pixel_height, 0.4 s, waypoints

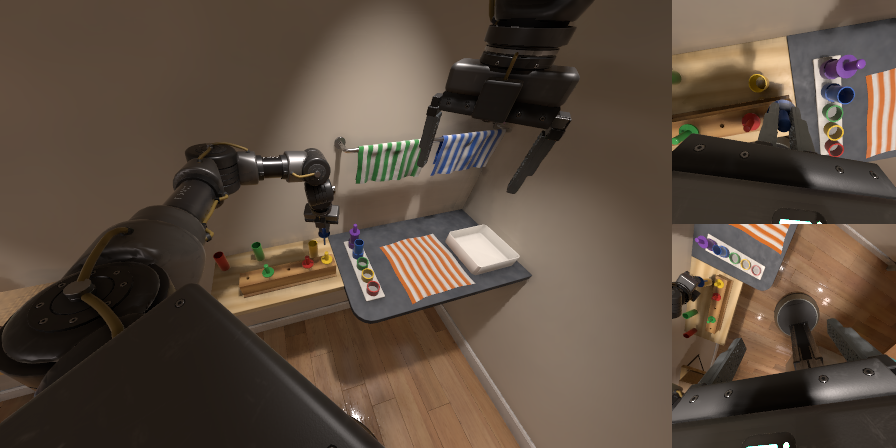R 183 161 281, 0 100 0, 82 0 -57, 110. L -43 577 581, 3 97 25, 99 0 -12, 15. Base. Head 35 44. Camera 779, 0 69 72, 100 0 0

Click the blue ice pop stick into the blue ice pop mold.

R465168618 L357223197500500500485
